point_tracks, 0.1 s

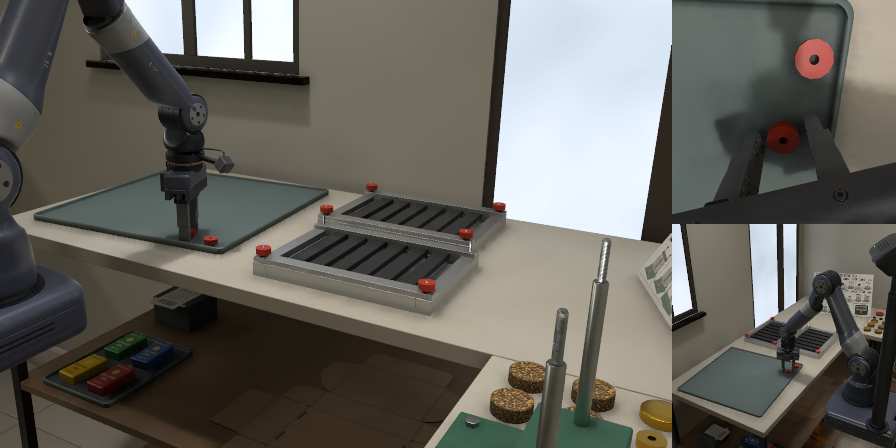R -278 12 1318, -2 95 30, -10 30 -95, 38. Base. Camera 445, 1 -95 -31
0: (184.8, 167.3, 1.282)
1: (192.2, 224.9, 1.345)
2: (183.0, 234.3, 1.291)
base: (0.000, 0.000, 0.000)

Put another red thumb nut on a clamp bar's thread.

0: (184.7, 167.2, 1.282)
1: (189.2, 227.7, 1.328)
2: (186.1, 231.0, 1.309)
